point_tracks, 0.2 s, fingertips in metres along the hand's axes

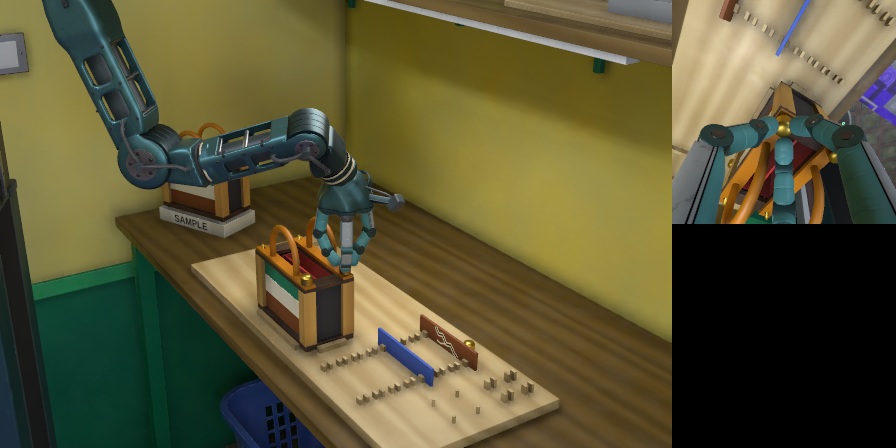R 15 60 1492, -1 92 39, -84 21 -50, 14, tips 0 -15 153, 13 8 153, -13 8 152. Base. Camera 813, -1 -92 -39
0: (344.4, 192.2, 1.446)
1: (352.0, 256.4, 1.501)
2: (335.3, 261.0, 1.484)
3 thumb: (0.000, -0.015, 0.153)
4 index: (0.013, 0.008, 0.153)
5 middle: (-0.013, 0.008, 0.152)
base: (0.000, 0.000, 0.000)

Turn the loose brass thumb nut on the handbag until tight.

0: (343.2, 189.9, 1.445)
1: (350.3, 253.7, 1.501)
2: (336.0, 259.4, 1.481)
3 thumb: (0.000, -0.015, 0.152)
4 index: (0.012, 0.008, 0.153)
5 middle: (-0.013, 0.007, 0.152)
